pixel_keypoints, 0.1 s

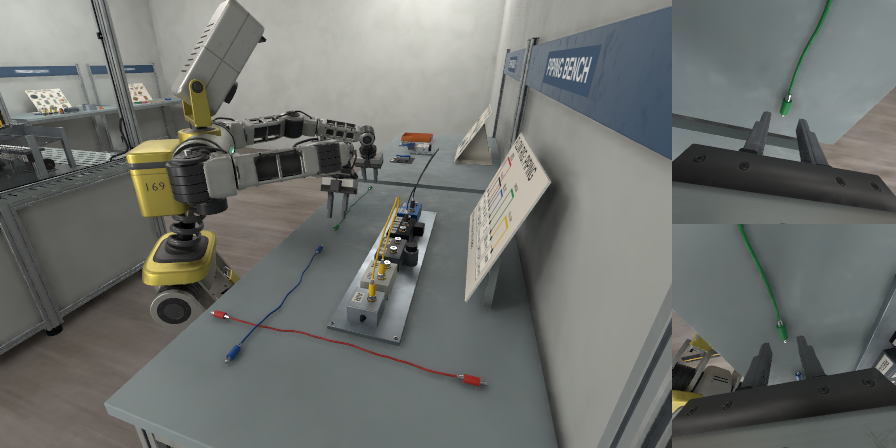R 1 -29 1141, -10 99 10, 94 13 -32, 35. L 146 -192 1492, 13 72 68, -94 -13 32, 36. Base. Camera 497, -2 -91 -42

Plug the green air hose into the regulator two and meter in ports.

R503440508492493508507496508 L531405506527439505539440505 B500500500
